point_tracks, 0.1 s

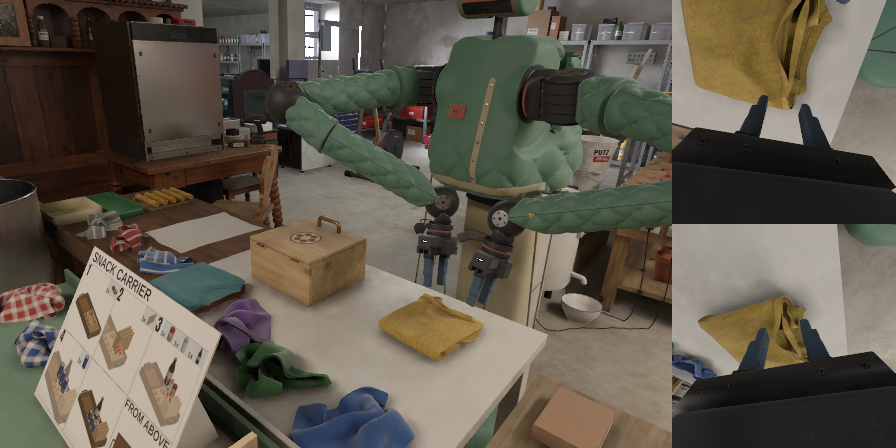R 259 150 1177, -8 99 7, 77 2 64, 45. L 343 184 1087, -26 94 23, 72 3 69, 44. Camera 616, 2 -94 -35
0: (437.7, 234.9, 1.168)
1: (425.6, 281.1, 1.156)
2: (441.1, 279.5, 1.197)
10: (493.3, 253.1, 1.059)
11: (482.9, 297.7, 1.109)
12: (469.6, 299.9, 1.065)

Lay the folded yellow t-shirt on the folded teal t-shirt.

0: (436.8, 241.9, 1.175)
1: (423.5, 288.1, 1.159)
2: (441.4, 285.9, 1.207)
10: (492.7, 260.2, 1.068)
11: (483.8, 303.8, 1.122)
12: (467.7, 306.8, 1.068)
